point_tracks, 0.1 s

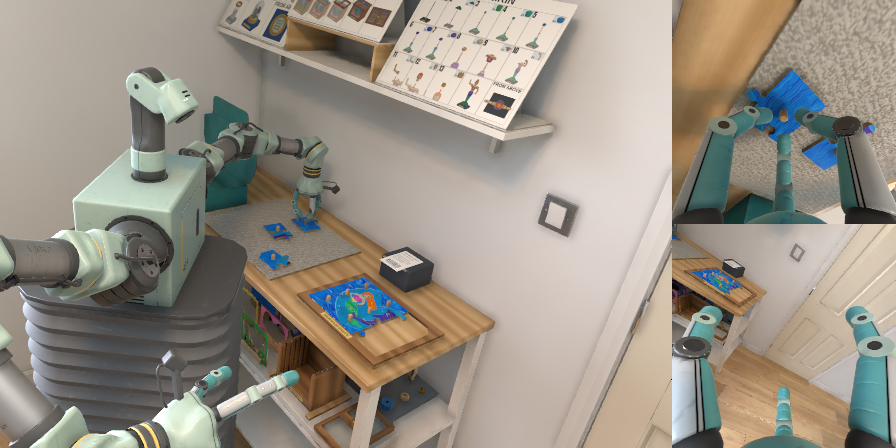R -106 247 749, 67 -6 74, 70 38 -61, 142, tips 0 -82 147, 71 41 147, -71 41 147. L -101 -32 1924, -12 89 45, 31 46 -83, 30, tips 0 22 147, 20 -12 147, -20 -11 147. Base. Camera 1710, 12 -89 -44
0: (178.9, 435.7, 0.661)
1: (222.5, 373.1, 0.799)
2: (296.1, 442.5, 0.700)
3: (0.000, -0.082, 0.147)
4: (0.071, 0.041, 0.147)
5: (-0.071, 0.041, 0.147)
10: (309.6, 182.1, 1.871)
11: (308.0, 217.0, 1.903)
12: (304.2, 210.6, 1.945)
13: (0.000, 0.022, 0.147)
14: (0.020, -0.012, 0.147)
15: (-0.020, -0.011, 0.147)
base: (0.000, 0.000, 0.000)

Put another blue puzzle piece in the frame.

0: (178.8, 435.8, 0.661)
1: (222.4, 373.1, 0.799)
2: (296.0, 442.6, 0.700)
10: (308.9, 186.6, 1.877)
11: (306.8, 220.6, 1.914)
12: (303.8, 215.5, 1.947)
13: (0.000, 0.016, 0.147)
14: (0.016, -0.009, 0.147)
15: (-0.016, -0.010, 0.147)
